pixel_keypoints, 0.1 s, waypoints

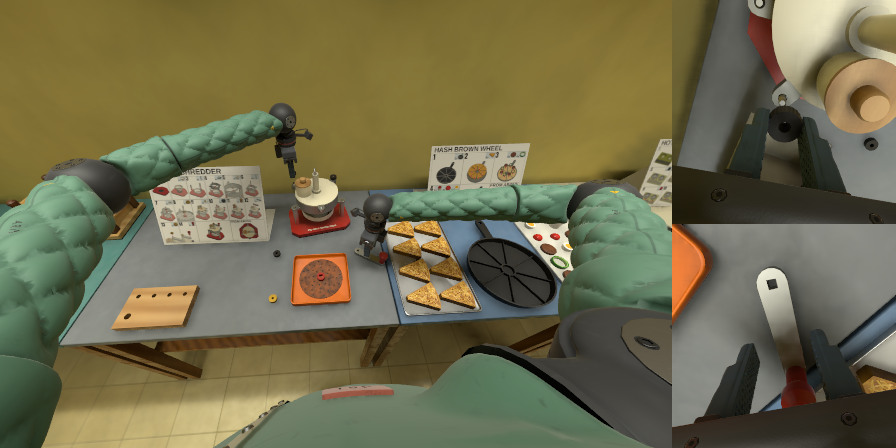R 126 91 829, 0 67 74, 52 -64 57, 45. L -174 -203 879, 0 67 74, 25 72 -65, 26. Base. Head -14 47. Camera 736, 0 -67 -74

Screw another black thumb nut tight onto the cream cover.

R537503500529544500536526500 L450384513456428521455424502 B500500500
